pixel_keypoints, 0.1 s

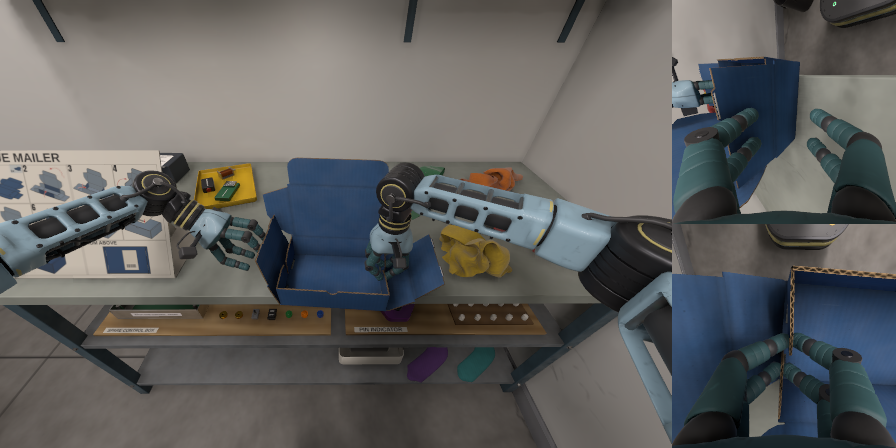R 112 104 580, 0 76 65, -100 1 -1, 0, tips 19 0 128, 19 13 130, -19 4 128, -19 -10 130. L -182 64 565, 74 54 40, -67 53 51, 53, tips 19 35 131, 19 -35 131, -19 -34 131, -19 35 131. Base. Camera 1328, 0 -76 -65

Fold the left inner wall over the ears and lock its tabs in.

R555508501552566501543566501t500510494i500489496m500488494r500511495 L386497504425552507444527501t500500500i500499500m500499499r500500500 B500500500
